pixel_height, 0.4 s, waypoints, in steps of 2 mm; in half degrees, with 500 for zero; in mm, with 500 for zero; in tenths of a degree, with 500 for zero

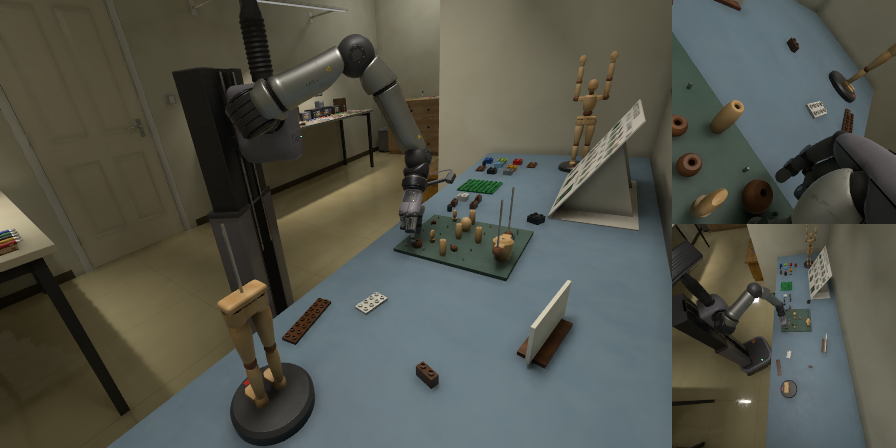R 164 380 736, 4 100 -2, -50 0 -87, 22, tips 12 15 105, 13 64 106, 5 36 62, -9 34 55. Base. Camera 1143, -5 40 91, 99 12 0

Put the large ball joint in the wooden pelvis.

R416241372500500500499t500500500i500499500m500500500r500500500 B500500500
